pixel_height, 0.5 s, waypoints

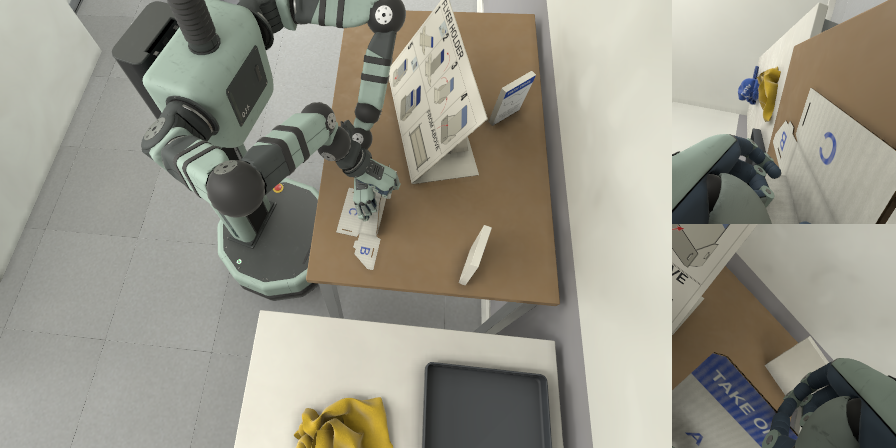R 48 917 499, 3 100 0, 96 -3 -28, 0, tips 15 36 88, 16 46 88, 5 38 52, -8 36 47. L 24 1093 529, 36 89 -29, 25 21 94, 30, tips 15 -10 91, 13 -67 91, 5 -37 62, -8 -34 56. Base. Camera 1110, -6 91 41, 100 7 0

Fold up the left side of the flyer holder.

R380190187499500501500t501509495i501493499m500500500r500500500 L381181020504495514498t498498499i500500500m500500501r500501500 B500500500
